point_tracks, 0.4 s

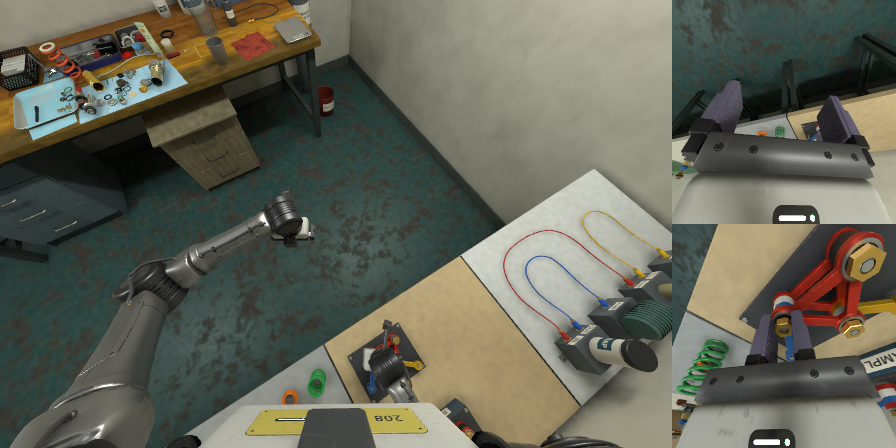R 130 434 740, -1 36 93, 100 9 -3, 20. L -124 43 694, 0 37 93, 100 -1 0, 94. Base. Camera 927, 0 -37 -93
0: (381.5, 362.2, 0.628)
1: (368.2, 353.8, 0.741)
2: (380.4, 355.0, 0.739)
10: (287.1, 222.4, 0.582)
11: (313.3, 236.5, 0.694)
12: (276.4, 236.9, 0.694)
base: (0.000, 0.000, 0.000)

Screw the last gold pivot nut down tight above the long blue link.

0: (381.6, 362.3, 0.628)
1: (367.3, 349.2, 0.745)
2: (381.6, 360.3, 0.734)
10: (287.4, 222.5, 0.582)
11: (313.5, 236.6, 0.694)
12: (276.7, 237.0, 0.694)
